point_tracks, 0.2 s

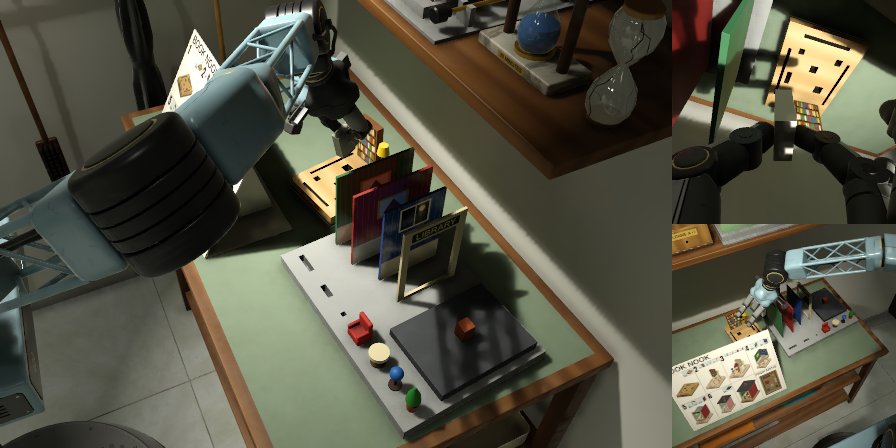R 14 -175 1188, 26 40 88, -76 -47 44, 12, tips 0 -19 175, 30 95 176, 0 16 177, -30 103 173. Base. Camera 973, 0 -70 -71
0: (325.3, 91.0, 1.082)
1: (349.4, 132.1, 1.181)
2: (336.2, 125.1, 1.195)
3: (0.000, -0.019, 0.175)
4: (0.030, 0.095, 0.176)
5: (0.000, 0.016, 0.177)
6: (-0.030, 0.103, 0.173)
base: (0.000, 0.000, 0.000)

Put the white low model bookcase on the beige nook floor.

0: (328.6, 97.5, 1.140)
1: (347.9, 138.0, 1.239)
2: (340.6, 133.2, 1.248)
3: (0.000, -0.006, 0.170)
5: (0.000, -0.005, 0.168)
6: (-0.030, 0.108, 0.170)
